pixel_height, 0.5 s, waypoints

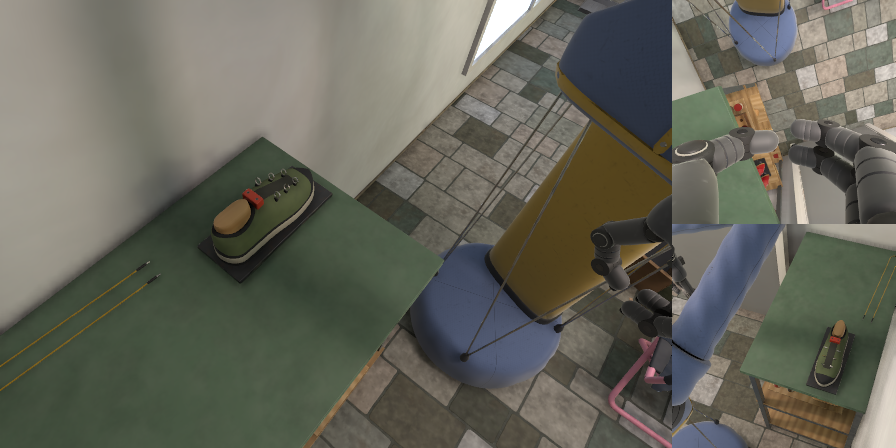R 384 464 205, 0 100 0, 50 0 -86, 11, tips 0 -18 158, 15 16 160, -15 16 160. Base. Camera 792, 4 84 54, 100 -5 0

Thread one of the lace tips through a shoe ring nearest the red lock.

R622291329499500500500t500500499i500500500m500500500 B520542464
